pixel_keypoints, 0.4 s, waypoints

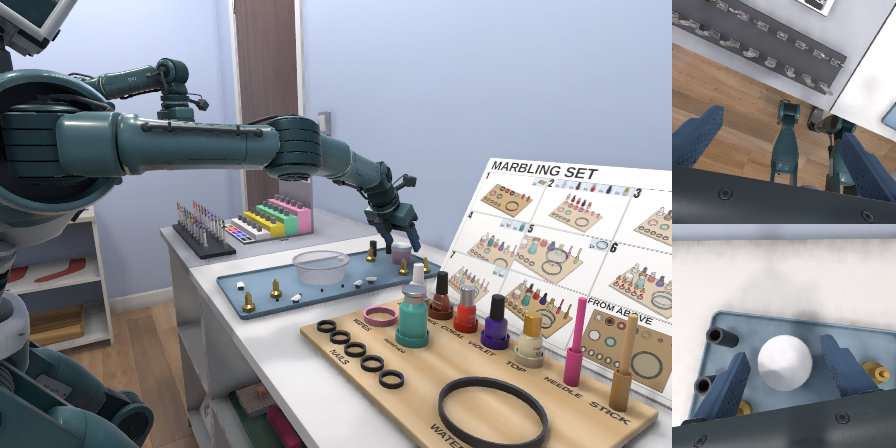R 162 47 1001, 39 70 60, 74 15 -66, 68. L -409 -180 1081, 2 97 23, 67 16 -72, 110. Base. Camera 335, -1 -97 -23

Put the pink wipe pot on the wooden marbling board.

R550481503556531490573536516 L340327500 B500500500
